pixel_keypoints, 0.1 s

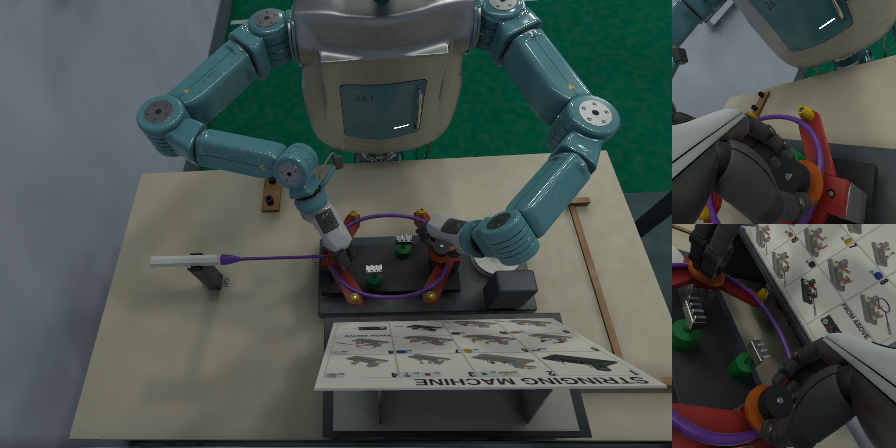R 7 56 873, 8 47 88, 49 75 -44, 35, tips 11 21 124, 25 71 125, 7 71 125. L 222 48 855, 9 47 88, 76 53 -37, 35, tips 16 -21 124, 24 -71 125, 6 -72 126. Base. Camera 972, -9 -47 -88

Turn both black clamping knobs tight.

R497499500491526498514549502t500499500i500501500m500500500 L613492499619536505590529494t500500500i500500500m500500500 B500500500
